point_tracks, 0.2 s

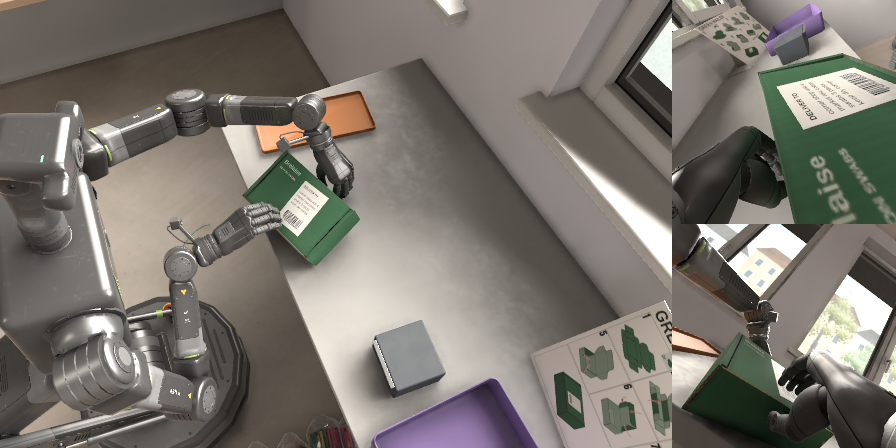R -161 -10 1134, 67 -8 73, 51 -67 -54, 36, tips 15 21 125, 21 72 125, 3 73 125, -12 73 122, -27 75 110. L -18 -78 1240, -11 57 81, -73 -60 33, 10, tips 15 -34 125, 21 -59 126, 4 -59 125, -12 -59 121, -28 -62 109. Base. Camera 1817, 1 -50 -87
0: (223.8, 222.7, 1.046)
1: (261.6, 226.7, 1.149)
2: (272.0, 210.6, 1.119)
3: (0.015, 0.021, 0.125)
4: (0.021, 0.072, 0.125)
5: (0.003, 0.073, 0.125)
6: (-0.012, 0.073, 0.122)
7: (-0.027, 0.075, 0.110)
10: (332.9, 161.1, 1.143)
11: (323.8, 189.3, 1.245)
12: (332.1, 196.0, 1.235)
13: (0.015, -0.034, 0.125)
14: (0.021, -0.059, 0.126)
15: (0.004, -0.059, 0.125)
16: (-0.012, -0.059, 0.121)
17: (-0.028, -0.062, 0.109)
base: (0.000, 0.000, 0.000)

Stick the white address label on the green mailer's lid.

0: (225.9, 221.3, 1.048)
1: (263.4, 225.4, 1.152)
2: (273.7, 209.2, 1.121)
4: (0.021, 0.073, 0.125)
7: (-0.028, 0.074, 0.110)
10: (334.8, 159.6, 1.144)
11: (325.6, 187.9, 1.246)
12: (334.0, 194.6, 1.236)
14: (0.021, -0.059, 0.125)
